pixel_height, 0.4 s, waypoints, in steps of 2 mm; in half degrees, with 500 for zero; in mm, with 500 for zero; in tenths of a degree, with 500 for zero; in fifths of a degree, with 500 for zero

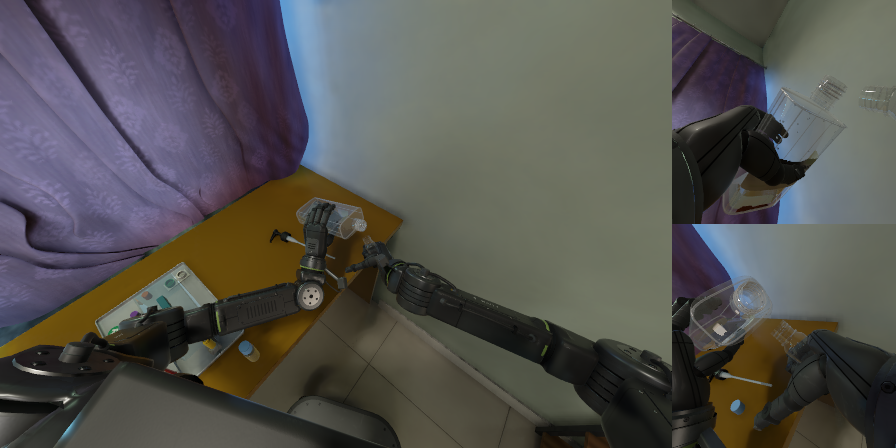R 52 519 348, -78 54 30, 42 10 90, 29, tips 13 -12 103, 17 31 56, 5 30 55, -9 27 50, -20 33 46. L -6 454 423, 42 7 91, 22 96 -17, 43, tips 14 -13 105, 17 -69 105, 3 -68 105, -11 -67 102, -22 -68 92. Base. Head 14 49. Camera 1397, 0 75 66, 100 0 0

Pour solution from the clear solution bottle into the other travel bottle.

R355254439500500500505t500500500i500504495m500506496r499504493l504501500 L333217470509501511485t500473493i500513499m501509498r500503500l500500500 B500500500 E499500
